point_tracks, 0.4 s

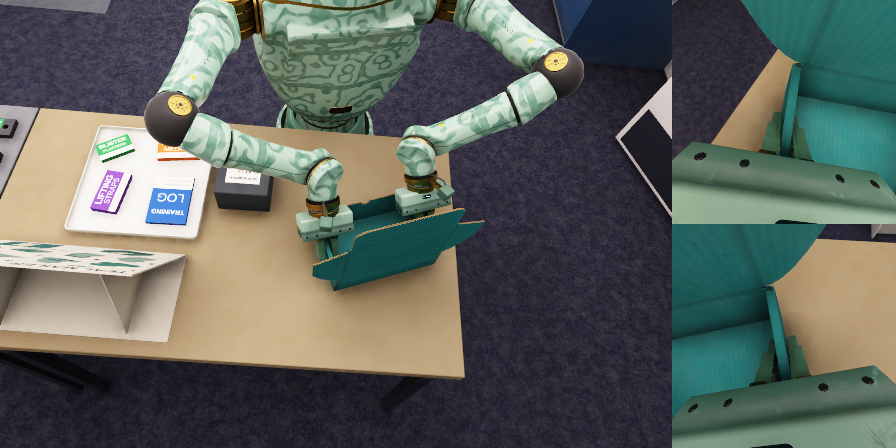R -16 84 1035, 7 90 43, -95 19 -25, 14. L 203 28 1077, 16 89 43, -96 24 -14, 10. Base. Camera 1745, 6 -46 -88
0: (323.0, 211.4, 0.984)
1: (335.0, 260.1, 1.039)
2: (320.0, 263.5, 1.031)
10: (420.8, 186.2, 1.025)
11: (418.8, 236.8, 1.075)
12: (431.3, 233.6, 1.079)
base: (0.000, 0.000, 0.000)

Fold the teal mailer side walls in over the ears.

0: (320.9, 211.6, 0.961)
1: (340.3, 257.5, 1.026)
2: (316.2, 263.9, 1.015)
10: (425.1, 186.1, 1.004)
11: (415.2, 237.1, 1.060)
12: (437.4, 231.0, 1.070)
base: (0.000, 0.000, 0.001)
